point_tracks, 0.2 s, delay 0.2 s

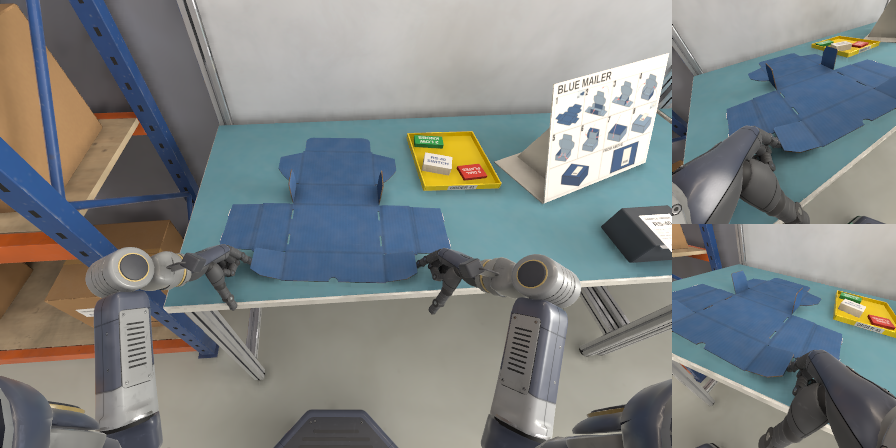R 194 132 644, -45 64 62, -11 -73 67, 66, tips 15 -8 124, 15 102 125, 6 43 75, -10 40 66, -22 39 60. L -206 125 649, 44 66 61, -14 72 -67, 67, tips 15 9 124, 15 -102 125, 6 -44 74, -10 -40 66, -21 -39 60. Base. Head 0 52. Camera 1508, 0 -62 -79
0: (464.7, 251.7, 0.570)
1: (431.2, 302.0, 0.615)
2: (418.9, 267.4, 0.673)
3: (0.015, -0.008, 0.124)
4: (0.015, 0.102, 0.125)
5: (0.006, 0.043, 0.075)
6: (-0.010, 0.040, 0.066)
7: (-0.022, 0.039, 0.060)
10: (201.2, 246.8, 0.576)
11: (233.1, 298.0, 0.620)
12: (247.3, 264.0, 0.679)
13: (0.015, 0.009, 0.124)
14: (0.015, -0.102, 0.125)
15: (0.006, -0.044, 0.074)
16: (-0.010, -0.040, 0.066)
17: (-0.021, -0.039, 0.060)
base: (0.000, 0.000, 0.000)
head: (0.003, 0.903)

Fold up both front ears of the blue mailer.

0: (464.7, 251.0, 0.567)
1: (431.1, 301.6, 0.613)
2: (418.7, 266.9, 0.671)
4: (0.016, 0.102, 0.124)
7: (-0.021, 0.039, 0.060)
10: (201.6, 246.0, 0.574)
11: (233.6, 297.5, 0.618)
12: (247.9, 263.3, 0.677)
14: (0.016, -0.102, 0.125)
15: (0.006, -0.044, 0.075)
16: (-0.010, -0.040, 0.065)
